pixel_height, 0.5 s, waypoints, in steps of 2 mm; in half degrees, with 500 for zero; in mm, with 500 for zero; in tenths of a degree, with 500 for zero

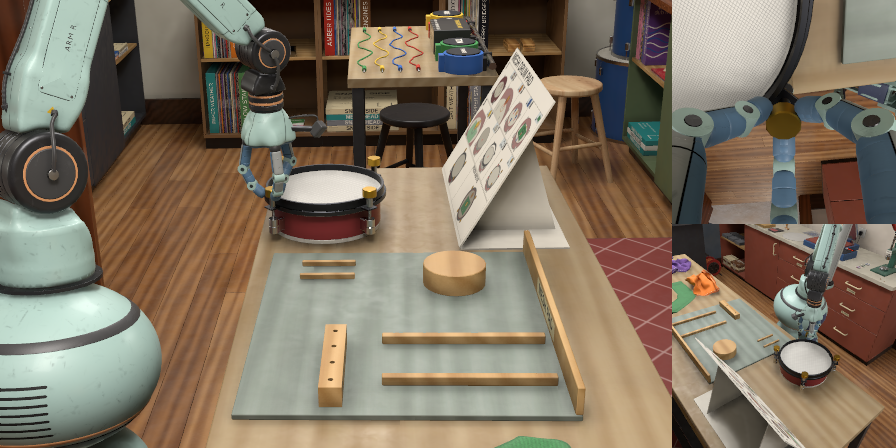R -129 587 1597, 1 100 1, -65 1 -76, 20, tips 0 -18 146, 16 8 146, -15 9 146. Base. Camera 1538, -1 38 93, 100 3 0

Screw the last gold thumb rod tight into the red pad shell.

R270188477499464500502t500498500i502501500m498502500 B500500501
